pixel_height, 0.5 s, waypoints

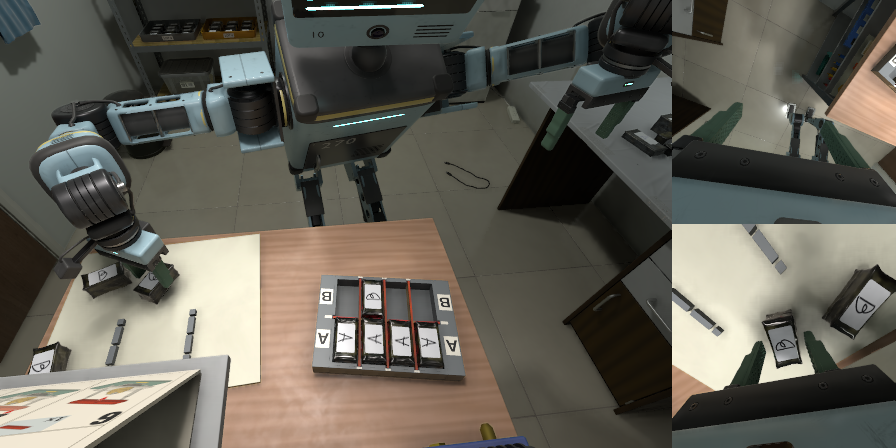R -357 546 342, 0 100 0, -95 0 32, 55. L 431 347 507, 0 100 0, -96 0 -29, 110. Base. Camera 595, 0 76 65, 100 0 0

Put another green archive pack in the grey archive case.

R152275047500500500484 L577135248 B500500500
